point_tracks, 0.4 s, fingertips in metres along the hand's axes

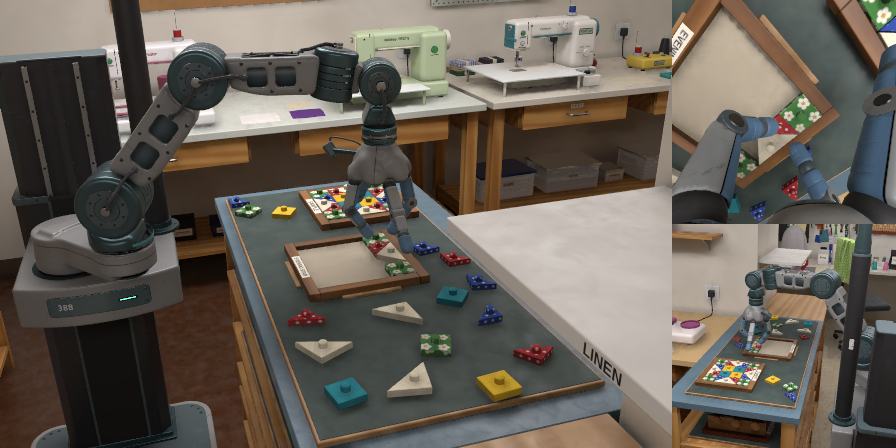R 79 6 1233, 3 92 39, 95 -14 26, 25, tips 0 -22 157, 124 0 138, 0 22 158, -124 0 138. Base. Camera 547, -4 -92 -39
0: (378.6, 162.2, 1.186)
1: (367.3, 228.4, 1.227)
2: (391.1, 224.7, 1.238)
3 thumb: (0.000, -0.022, 0.157)
4 index: (0.124, 0.000, 0.138)
5 middle: (0.000, 0.022, 0.158)
6 ring: (-0.124, 0.000, 0.138)
base: (0.000, 0.000, 0.000)

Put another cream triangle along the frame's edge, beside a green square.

0: (383.6, 164.3, 1.121)
1: (371.8, 235.6, 1.155)
2: (396.5, 228.6, 1.179)
3 thumb: (0.000, -0.025, 0.157)
4 index: (0.123, 0.000, 0.138)
5 middle: (0.000, 0.025, 0.158)
